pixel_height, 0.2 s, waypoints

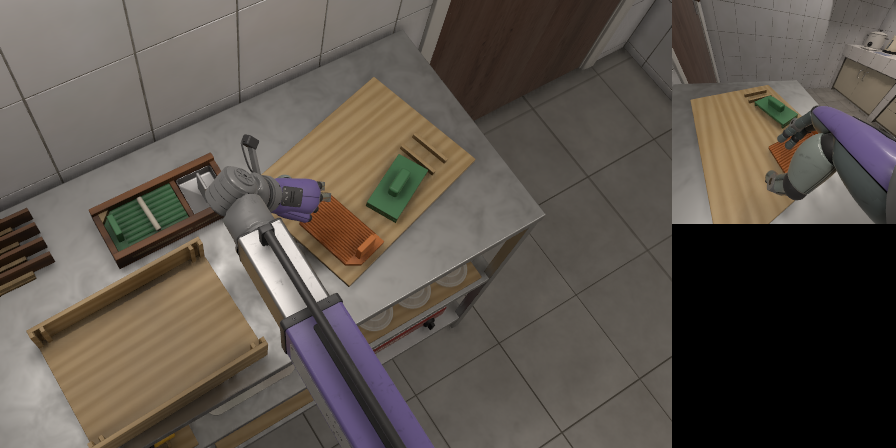R 59 1301 676, 4 87 49, 100 1 -10, 42, tips 15 18 122, 23 76 123, 6 74 123, -9 31 78, -18 32 70. Base. Camera 1411, 9 90 42, 100 -9 0

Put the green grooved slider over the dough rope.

R360183108517532495493t500506499i500495500m500497500r500499497l501500499 B500500500
